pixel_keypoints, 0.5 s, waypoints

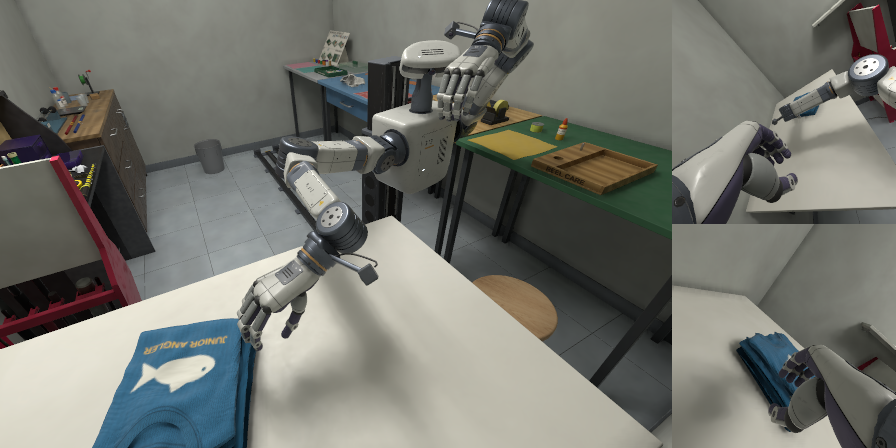R -110 193 552, -26 89 37, -76 5 -65, 40, tips 14 19 124, 21 74 125, 4 75 125, -13 75 122, -28 77 109. L 243 -236 687, -12 90 41, 69 -22 69, 22, tips 15 -28 124, 21 -66 125, 4 -65 125, -13 -67 121, -28 -68 109. Base. Camera 1362, -5 -81 -58

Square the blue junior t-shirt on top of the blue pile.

R458565529462643530432661520t500499501i500500500m500500500r500501500l500500500 L628240501617335503606334497t500501500i500499500m500500500r500500500l500501500 B500500500
